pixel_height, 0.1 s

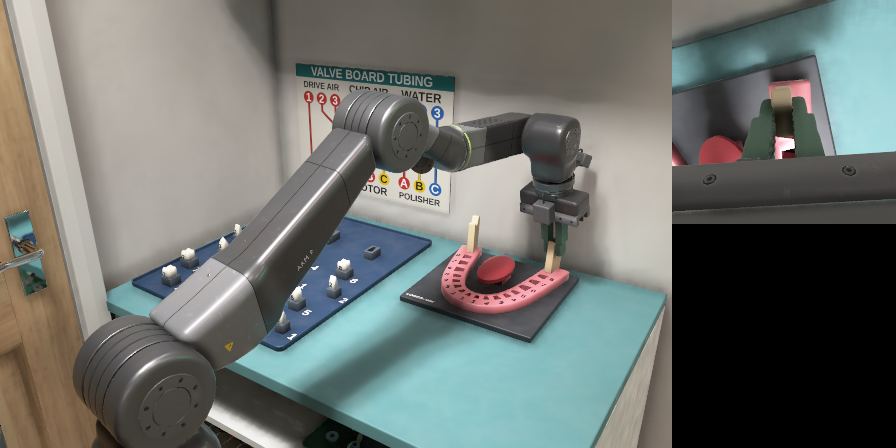R 390 514 1050, 16 98 14, 68 -1 -73, 13. Base. Camera 595, -1 40 92, 100 4 0

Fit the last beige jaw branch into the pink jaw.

R554246081501500501515 B500500500
